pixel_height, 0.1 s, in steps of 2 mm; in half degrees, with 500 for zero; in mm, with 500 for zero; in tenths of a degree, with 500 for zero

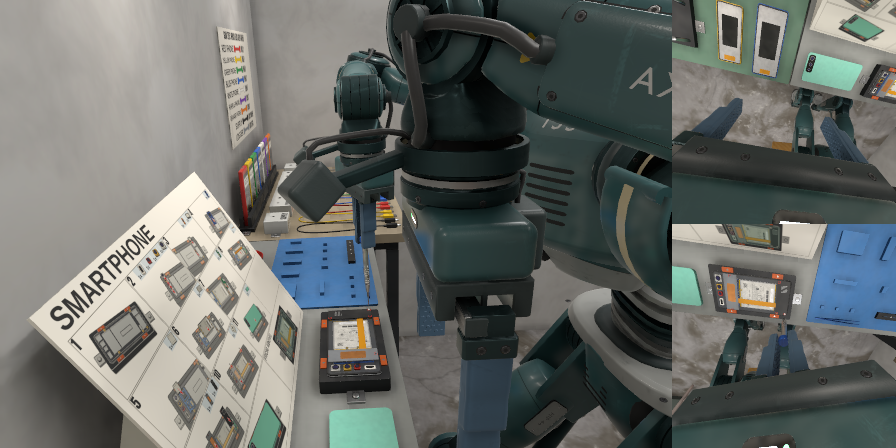R 32 270 658, 1 100 0, -36 0 93, 13. L 65 198 247, 0 100 0, -1 0 100, 110. Base. Camera 1248, -2 35 94, 100 5 0

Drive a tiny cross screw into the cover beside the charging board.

R364238488499444501487 L449369526
